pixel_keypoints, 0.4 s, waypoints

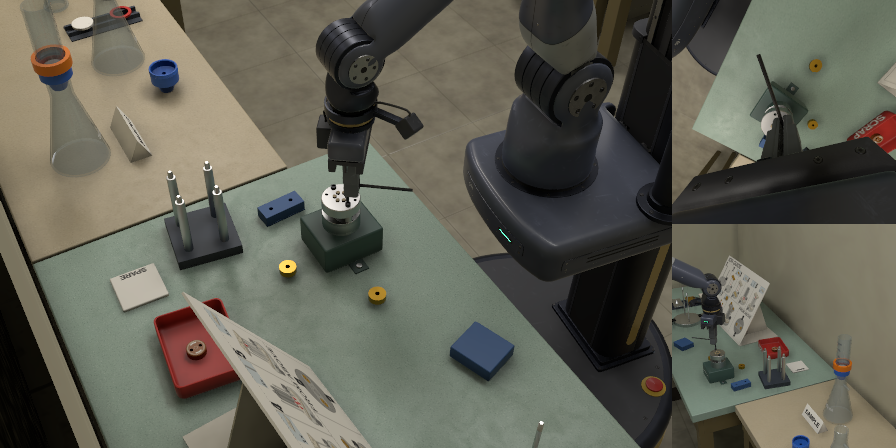R 22 -54 1259, 2 70 71, -15 71 -69, 3. Base. Camera 1009, -2 -70 -72

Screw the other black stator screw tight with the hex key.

R514349505515440503515453506 B500500500
